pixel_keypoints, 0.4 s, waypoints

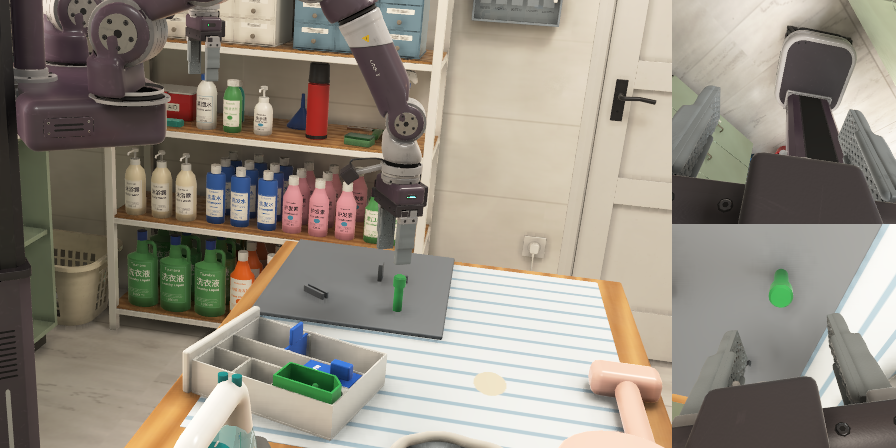R 98 43 1395, -7 94 32, 33 32 -89, 65. L -296 -338 1828, -6 95 32, 50 31 -81, 94. Base. Camera 601, 6 -95 -32

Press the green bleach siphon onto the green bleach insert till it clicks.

R563438501548526501567552501 L368190500376279500358267500 B500500500
